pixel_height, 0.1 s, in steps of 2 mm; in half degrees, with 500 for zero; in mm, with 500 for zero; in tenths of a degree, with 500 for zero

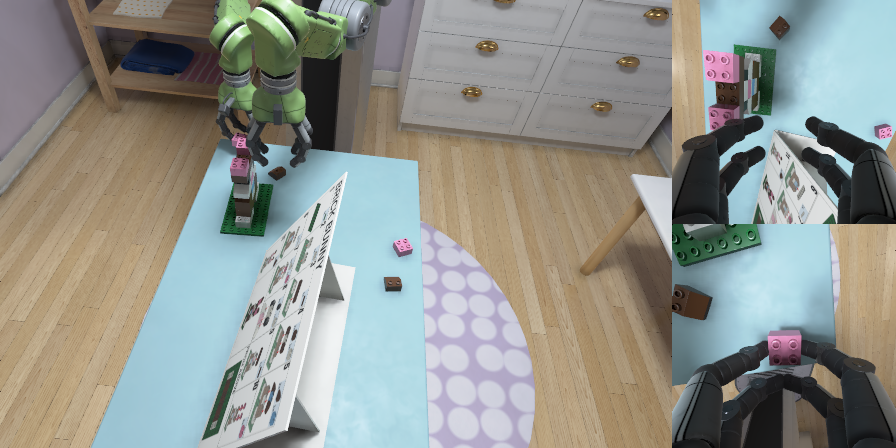R -185 726 924, 0 100 0, -97 0 25, 25, tips 18 -19 146, 18 22 146, -18 4 140, -18 -5 141. L -70 578 679, -2 100 -1, 100 2 4, 42, tips 19 29 147, 18 -29 146, -18 -28 147, -18 28 147. Base. Camera 1498, 5 75 66, 100 -7 0

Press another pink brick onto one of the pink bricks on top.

R241122410500496500485t500528487i500459479m500479488r500522488 L305161448500494499500t500500500i500500500m500500500r500500500 B500500500
